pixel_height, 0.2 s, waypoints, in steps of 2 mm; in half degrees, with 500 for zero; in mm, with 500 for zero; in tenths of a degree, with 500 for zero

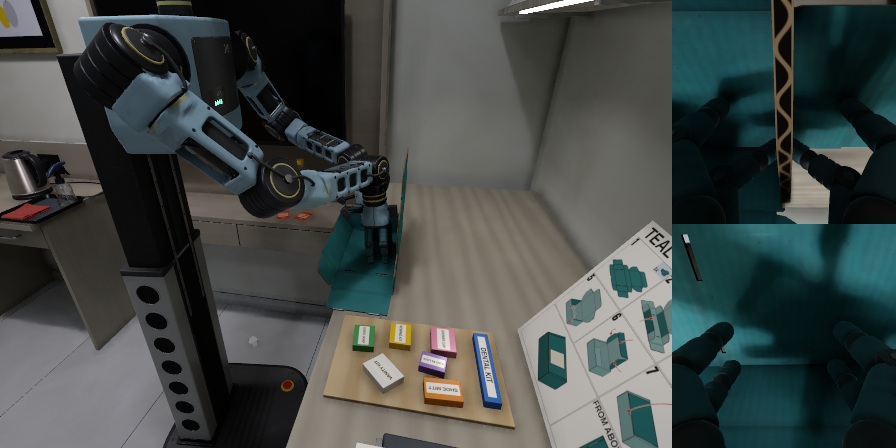R 106 504 819, 13 99 -4, 23 1 97, 80, tips 19 -48 131, 19 48 131, -19 48 131, -19 -48 131. L 117 515 974, 36 93 -9, 23 1 97, 88, tips 19 52 130, 19 -52 131, -19 -7 126, -19 7 126. Base. Camera 1389, -1 46 89, 100 2 0

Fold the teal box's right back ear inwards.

R379243452501500500483t500511500i500489500m500488500r500512500 L377228431500500499499t500499501i500498501m500511494r500488494 B500500500
